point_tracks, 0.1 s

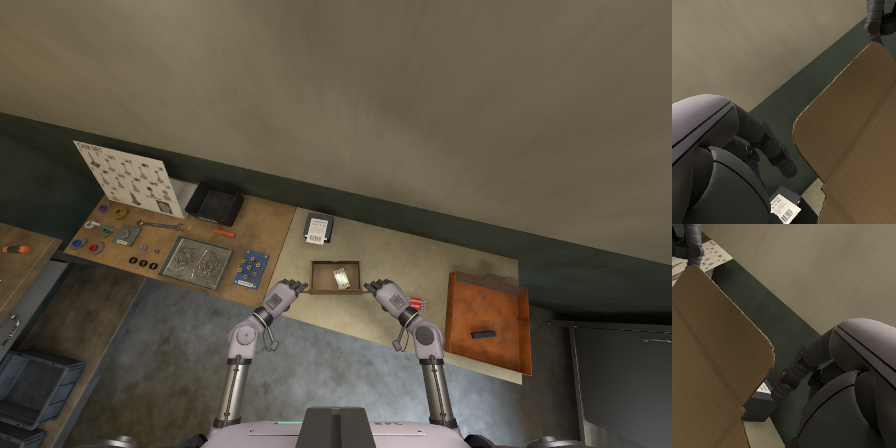R 125 230 776, -32 -4 95, -56 -80 -22, 24, tips 15 19 124, 23 73 125, 5 44 74, -11 40 66, -27 38 60. L -126 230 777, 32 -5 94, -55 80 23, 24, tips 15 -19 124, 23 -73 126, 5 -43 74, -11 -40 66, -27 -38 60. Base. Head 0 69. Camera 1020, 0 -36 -93
0: (390.4, 302.3, 0.662)
1: (374.5, 294.0, 0.781)
2: (367.9, 284.7, 0.771)
3: (0.015, 0.019, 0.124)
4: (0.023, 0.073, 0.125)
5: (0.005, 0.044, 0.074)
6: (-0.011, 0.040, 0.066)
7: (-0.027, 0.038, 0.060)
10: (279.2, 302.4, 0.663)
11: (295.3, 293.8, 0.782)
12: (301.9, 284.5, 0.771)
13: (0.015, -0.019, 0.124)
14: (0.023, -0.073, 0.126)
15: (0.005, -0.043, 0.074)
16: (-0.011, -0.040, 0.066)
17: (-0.027, -0.038, 0.060)
base: (0.000, 0.000, 0.000)
head: (0.001, 1.200)

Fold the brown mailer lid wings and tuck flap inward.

0: (388.3, 302.7, 0.688)
1: (373.2, 294.5, 0.807)
2: (366.8, 285.5, 0.797)
5: (0.005, 0.044, 0.075)
10: (281.1, 302.6, 0.689)
11: (296.3, 294.4, 0.808)
12: (302.8, 285.3, 0.798)
16: (-0.011, -0.041, 0.066)
17: (-0.027, -0.038, 0.059)
